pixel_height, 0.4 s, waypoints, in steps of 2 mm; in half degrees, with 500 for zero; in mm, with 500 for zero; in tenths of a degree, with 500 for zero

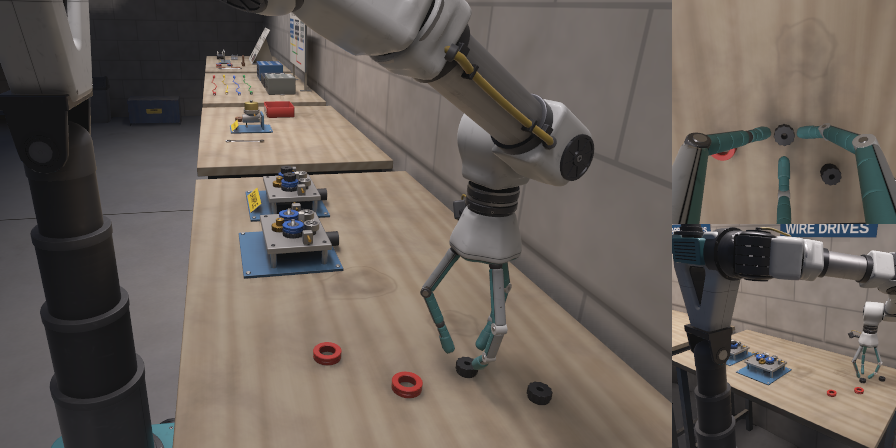R 189 423 594, 0 100 0, 94 0 -34, 38, tips 0 -26 200, 22 13 199, -22 13 199. Base. Camera 1281, 1 38 92, 100 -2 0

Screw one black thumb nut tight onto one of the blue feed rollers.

R467362418500500500501t500500500i500500500m500500500 B500500500
